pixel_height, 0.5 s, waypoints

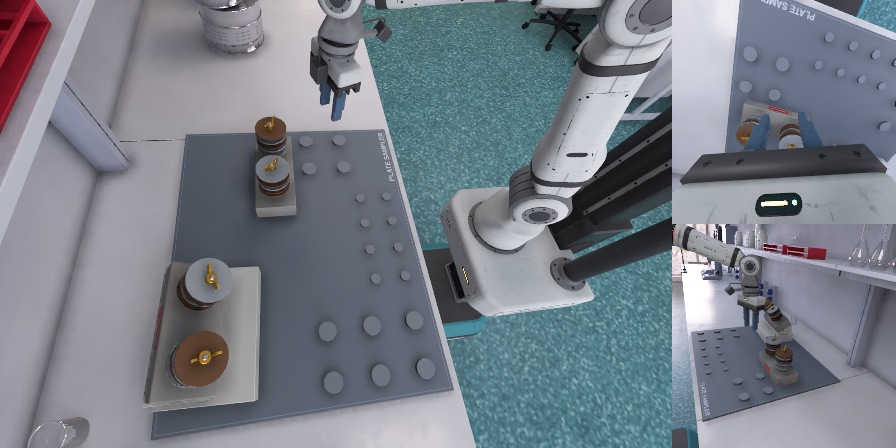R 34 452 508, 0 100 1, 49 1 -87, 40. Base. Camera 710, 9 89 45, 99 -10 0

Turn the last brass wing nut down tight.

R337109257500500500500 B500500500
